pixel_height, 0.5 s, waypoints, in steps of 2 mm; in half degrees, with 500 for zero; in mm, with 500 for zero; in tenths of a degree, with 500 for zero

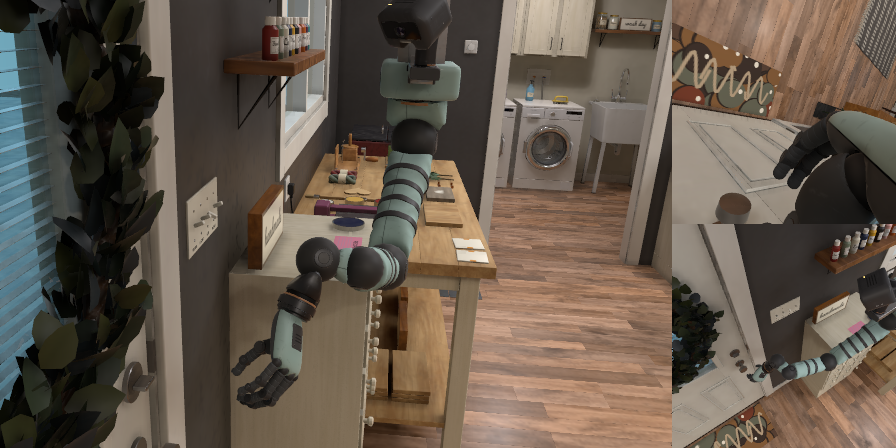R -125 579 922, -81 58 -7, 44 53 -73, 40, tips 15 20 124, 23 74 125, 5 75 125, -13 75 122, -34 75 109. Base. Camera 1599, 1 31 95, 100 -4 0

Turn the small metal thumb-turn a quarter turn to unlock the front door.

R206385514526482556501t500500500i500500500r500500500l500500500 B500500500
